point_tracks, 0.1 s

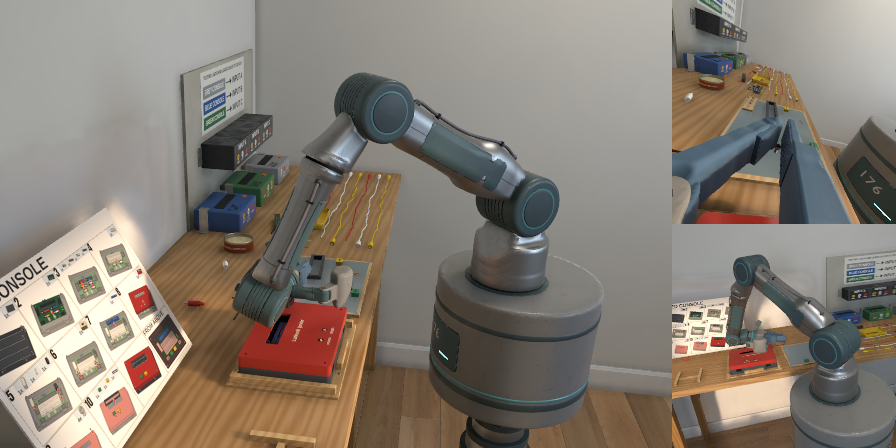R -69 93 1380, 24 -15 96, 97 10 -22, 5. Base. Camera 660, 4 -94 -35
0: (283.4, 281.4, 1.265)
1: (295.7, 267.3, 1.383)
2: (307.3, 268.7, 1.377)
base: (0.000, 0.000, 0.000)

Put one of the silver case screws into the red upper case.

0: (295.1, 293.2, 1.212)
1: (297.6, 276.8, 1.331)
2: (310.9, 277.5, 1.329)
